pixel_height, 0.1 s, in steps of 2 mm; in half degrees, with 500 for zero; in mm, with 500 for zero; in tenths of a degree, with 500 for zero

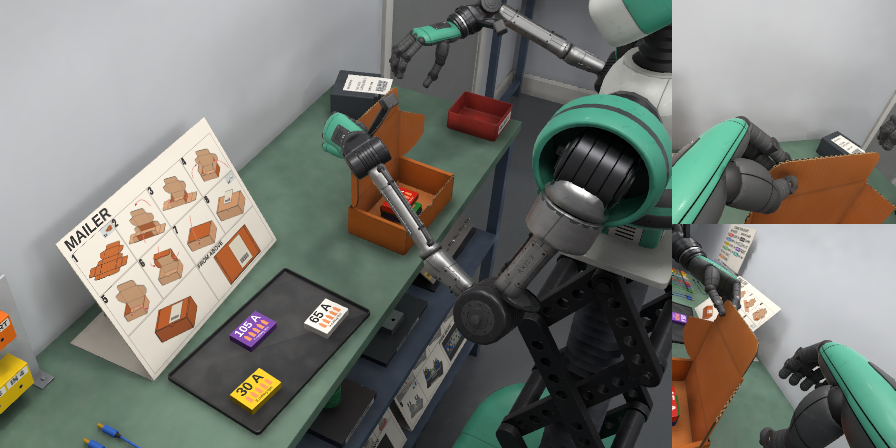R 163 924 1566, -40 86 -31, -83 -49 -27, 58, tips 15 10 124, 21 83 125, 4 84 125, -13 84 122, -27 86 109. L 40 925 1366, 36 57 74, 83 17 -53, 0, tips 16 -40 123, 21 -53 125, 2 -50 125, -12 -49 121, -27 -49 109. Base. Camera 2043, 0 65 76, 100 1 0

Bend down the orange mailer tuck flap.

R413076560500500500499t500501500i500501500m500501500r500500500l500500500 L357129559513500520501t503469484i499517492m503511494r500502499l500499500 B500500500
